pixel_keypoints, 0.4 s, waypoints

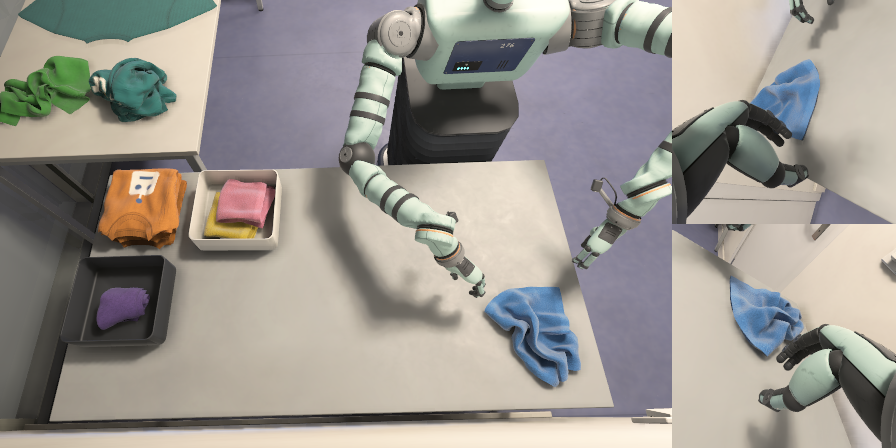R 307 140 978, 11 48 87, 75 53 -39, 37, tips 13 14 105, 18 64 105, 4 64 105. L 592 69 990, 3 42 91, 55 -77 34, 36, tips 13 -15 104, 18 -64 105, 3 -64 105. Base. Camera 1797, -3 -42 -91

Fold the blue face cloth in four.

R655578506633595506657617503t500500500i500500500m500501500 L759546514735562510726584513t500500500i500501500m500501500 B500500500
